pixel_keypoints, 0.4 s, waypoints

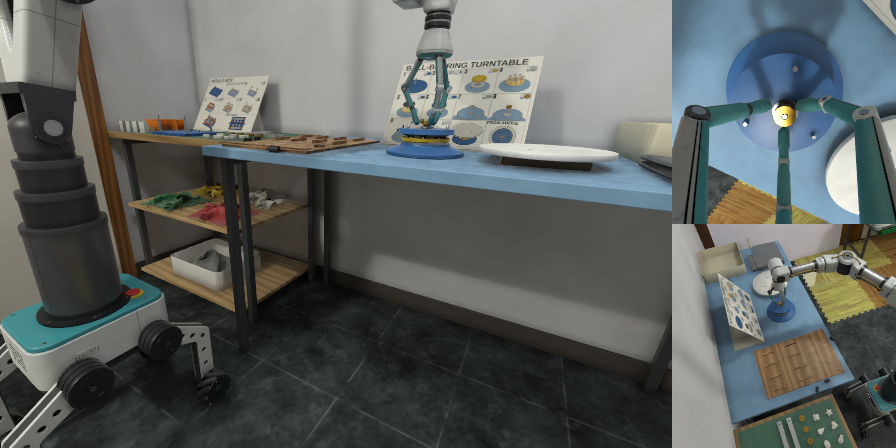R 234 -266 818, -2 94 33, 90 16 -41, 35, tips 0 -24 200, 21 11 199, -21 12 199. Base. Camera 879, 2 -94 -33

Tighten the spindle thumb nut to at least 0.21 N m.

R595268500583344495596344505t500513500i490495500m510495500 B500500500
